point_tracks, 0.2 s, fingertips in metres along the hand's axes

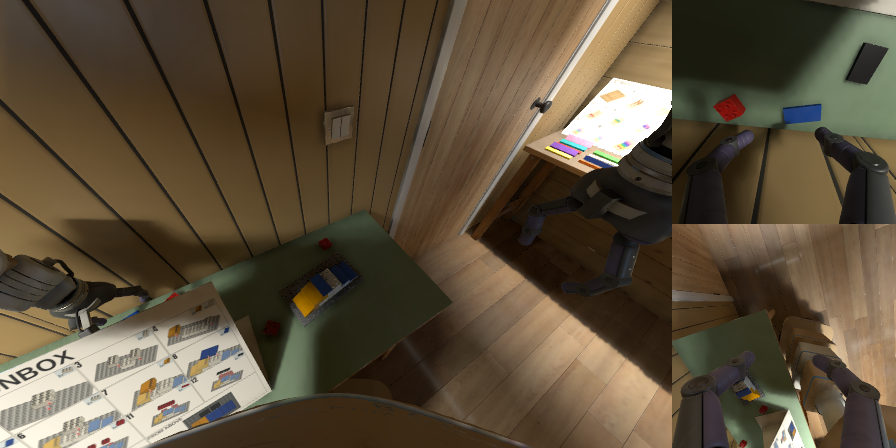R 316 53 333, 0 67 74, 17 73 -66, 67, tips 0 -42 146, 0 41 146. L -523 209 548, -15 50 85, -77 48 -42, 71, tips 0 44 146, 0 -43 147. Base. Head 0 48. Camera 624, 0 -67 -74
0: (625.4, 198.3, 0.243)
1: (526.3, 236.4, 0.361)
2: (573.1, 285.6, 0.304)
3 thumb: (0.000, -0.042, 0.146)
4 index: (0.000, 0.041, 0.146)
10: (81.3, 297.9, 0.446)
11: (98.6, 320.9, 0.529)
12: (142.1, 297.1, 0.567)
13 thumb: (0.000, 0.044, 0.146)
14 index: (0.000, -0.043, 0.147)
base: (0.000, 0.000, 0.000)
head: (-0.002, 0.837)

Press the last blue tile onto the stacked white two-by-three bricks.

0: (625.1, 198.3, 0.243)
1: (526.1, 236.3, 0.361)
2: (573.0, 285.7, 0.304)
10: (70.5, 304.7, 0.451)
11: (87.4, 328.0, 0.531)
12: (131.5, 301.9, 0.574)
14 index: (0.000, -0.044, 0.146)
head: (-0.002, 0.839)
